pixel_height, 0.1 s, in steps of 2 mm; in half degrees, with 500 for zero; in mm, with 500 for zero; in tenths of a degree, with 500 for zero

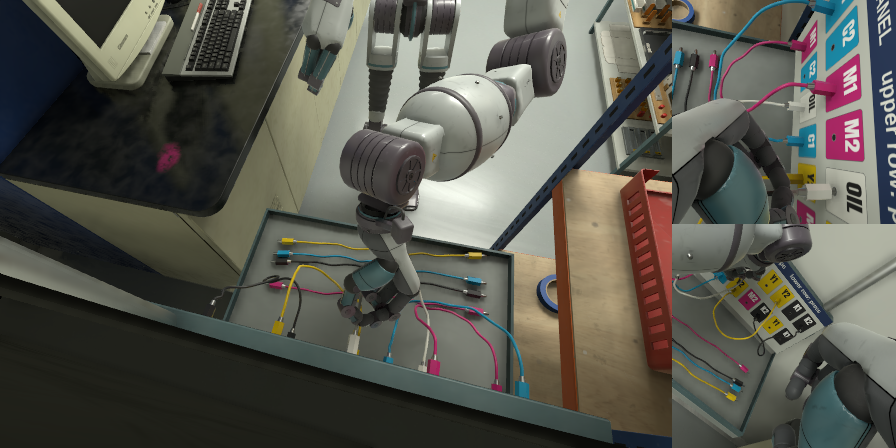R -63 408 513, -31 95 1, -24 -7 -97, 17, tips 24 32 133, 25 84 135, 8 55 93. L -7 536 107, -59 57 -57, -72 -69 6, 0, tips 26 -46 134, 28 -63 136, 9 -56 78. Base. Camera 1539, -7 88 46, 100 7 0

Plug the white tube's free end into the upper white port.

R317078566500500500499t500500500i500500500m500500500 L355324501t500486493i503514490m500500500
